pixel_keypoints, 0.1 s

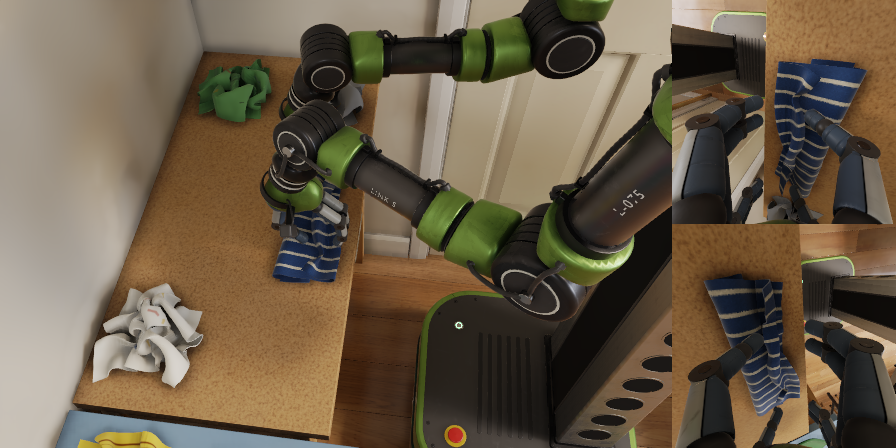R -7 -107 1133, 33 58 75, 93 -5 -37, 45, tips 0 -32 146, 12 31 146, -12 31 146. L -27 17 1047, 33 57 75, -93 9 35, 45, tips 0 32 146, 12 -30 147, -12 -31 147. Base. Camera 1697, -3 -57 -82

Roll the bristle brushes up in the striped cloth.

R465335500478409499509403499t500500500i500500500m500500500 L449444500460516500500509496t500500500i500500500m500499500 B500500500
